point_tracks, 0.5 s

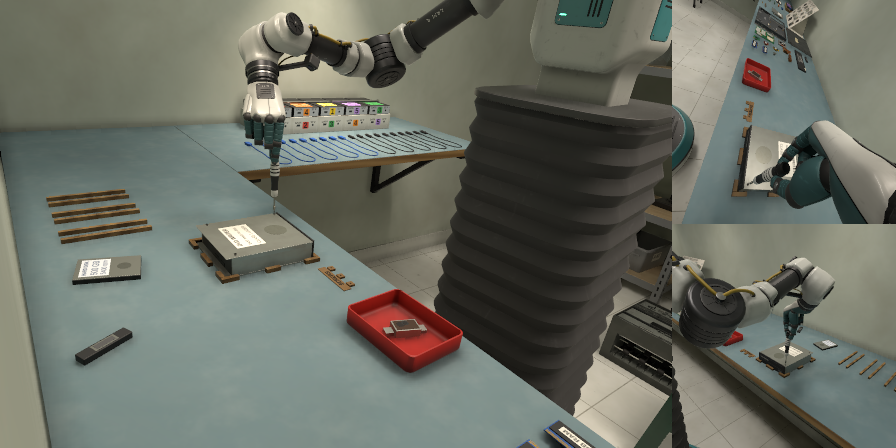R -122 -134 939, -4 92 39, 20 39 -90, 5, tips 15 32 124, 16 60 125, 6 44 66, -10 40 59, -20 39 54. Base. Camera 1226, 9 -91 -40
0: (272.1, 91.8, 0.892)
1: (272.2, 153.1, 0.950)
2: (273.2, 156.4, 0.928)
3: (0.015, 0.032, 0.124)
4: (0.016, 0.060, 0.125)
5: (0.006, 0.044, 0.066)
6: (-0.010, 0.040, 0.059)
7: (-0.020, 0.039, 0.054)
base: (0.000, 0.000, 0.000)

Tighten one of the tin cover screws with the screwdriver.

0: (275.7, 92.1, 0.900)
1: (277.5, 154.3, 0.950)
2: (270.6, 155.7, 0.935)
3: (0.017, 0.043, 0.121)
4: (0.017, 0.050, 0.122)
7: (-0.019, 0.039, 0.054)
